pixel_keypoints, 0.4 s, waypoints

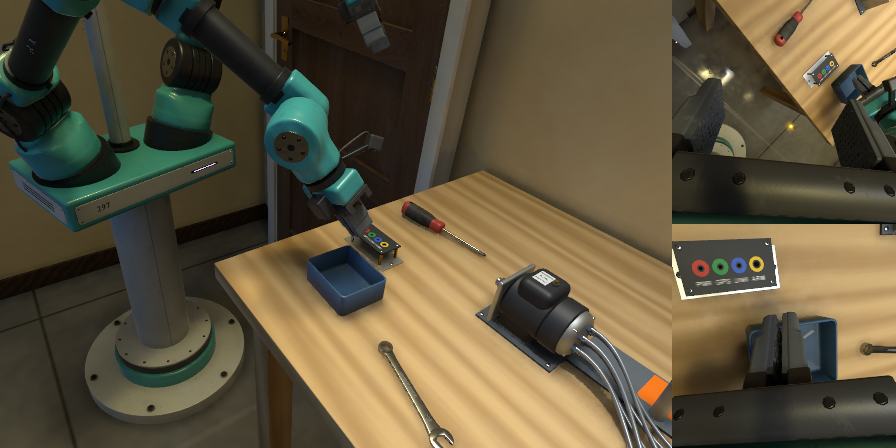R 39 0 761, 51 70 49, 60 12 -79, 3. L 83 -368 913, 39 91 13, -21 23 -95, 94. Camera 521, 7 -83 -56

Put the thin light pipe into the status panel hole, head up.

R474419557526477530530480533 L517142500
